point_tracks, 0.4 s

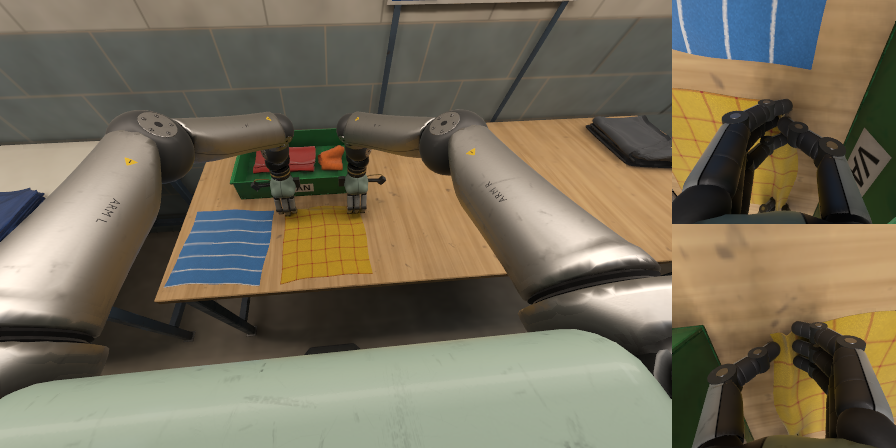R 67 -65 817, 1 67 74, 8 74 -67, 13, tips 0 -13 141, 23 17 145, 0 17 145, -23 17 145. L -167 -51 792, 0 66 75, -8 -75 66, 0, tips 0 2 142, 23 0 143, 0 -13 149, -23 0 144. Base. Head -5 55. Camera 652, 0 -57 -82
0: (355.2, 178.4, 0.728)
1: (352.8, 202.2, 0.828)
2: (354.0, 208.4, 0.806)
3: (0.000, -0.013, 0.141)
4: (0.023, 0.017, 0.145)
5: (0.000, 0.017, 0.145)
6: (-0.023, 0.017, 0.145)
10: (281.5, 181.2, 0.702)
11: (287.9, 206.5, 0.798)
12: (287.5, 210.4, 0.785)
13: (0.000, 0.002, 0.142)
14: (0.023, 0.000, 0.143)
15: (0.000, -0.013, 0.149)
16: (-0.023, 0.000, 0.144)
base: (0.000, 0.000, 0.000)
head: (-0.088, 0.961)

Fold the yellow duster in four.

0: (354.8, 178.1, 0.730)
1: (353.0, 203.9, 0.823)
2: (353.8, 207.6, 0.809)
3: (0.000, -0.006, 0.139)
4: (0.023, 0.011, 0.144)
5: (0.000, 0.011, 0.144)
6: (-0.023, 0.011, 0.144)
10: (281.5, 181.2, 0.702)
11: (287.8, 206.5, 0.798)
12: (287.5, 210.5, 0.785)
13: (0.000, -0.007, 0.138)
14: (0.023, -0.001, 0.144)
15: (0.000, 0.001, 0.143)
16: (-0.023, 0.000, 0.143)
